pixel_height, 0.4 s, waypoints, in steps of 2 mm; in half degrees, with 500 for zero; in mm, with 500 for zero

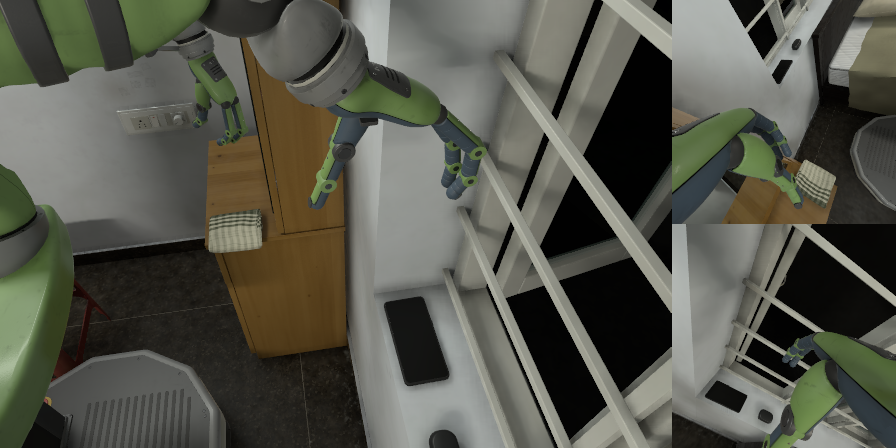R 40 341 340, 0 100 0, 99 0 15, 118, tips 15 -28 141, 23 110 144, 6 110 144. L -264 583 758, -29 95 8, -83 -29 48, 49, tips 15 -6 146, 23 -70 143, 6 -71 143. Camera 1620, -2 76 66, 100 3 0

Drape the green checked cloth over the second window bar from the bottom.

R384190639 L225176448489559497498t500497500i500498501m500499500
